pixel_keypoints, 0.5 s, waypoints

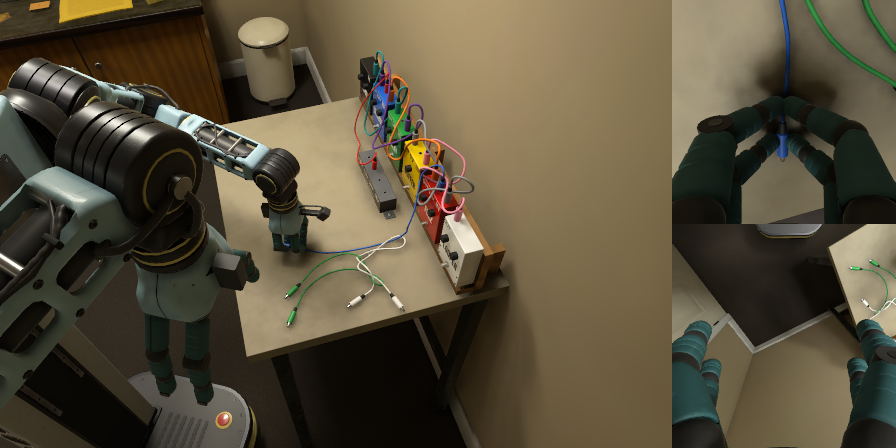R -123 99 494, 4 62 78, 23 -77 60, 112, tips 19 -66 131, 19 66 131, -19 66 131, -19 -66 131. L -92 44 1085, 8 63 77, -18 77 -61, 0, tips 19 6 130, 19 -6 131, -19 -11 132, -19 9 132. Base. Camera 888, -4 -62 -78

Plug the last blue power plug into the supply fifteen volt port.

R342543501 L449472465458535466458520471t500496498i500507496m500513495r500488495 B500500500
